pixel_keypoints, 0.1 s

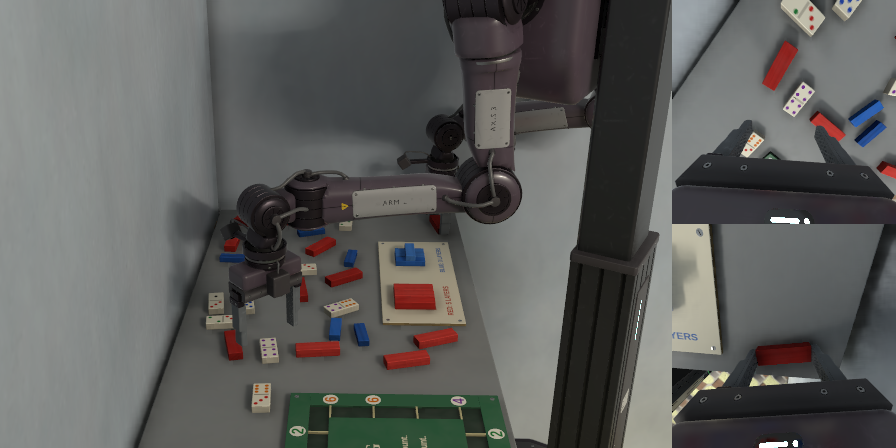R 231 -6 1952, -1 91 42, -17 -41 90, 74. L -112 168 1417, 0 91 41, 78 -26 58, 90. Base. Camera 813, 0 -91 -41

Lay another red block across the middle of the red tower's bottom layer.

R604420500605501509598487491 L429554500 B500500500
